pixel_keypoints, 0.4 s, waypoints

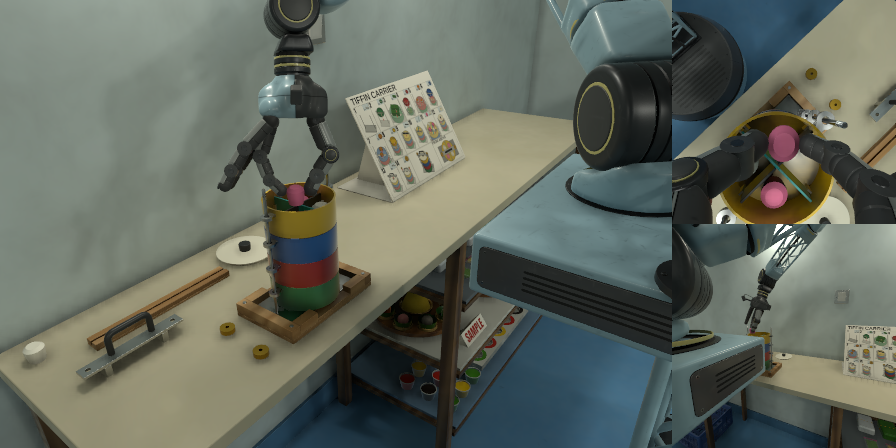R -69 -68 888, 1 99 14, -100 2 -8, 27, tips 0 -26 176, 30 112 166, 0 24 178, -30 113 167. Base. Camera 592, -4 -89 -45

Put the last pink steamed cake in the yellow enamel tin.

R458341506468448506450449507t500503499i500501500m500495499r500500500 B500500501
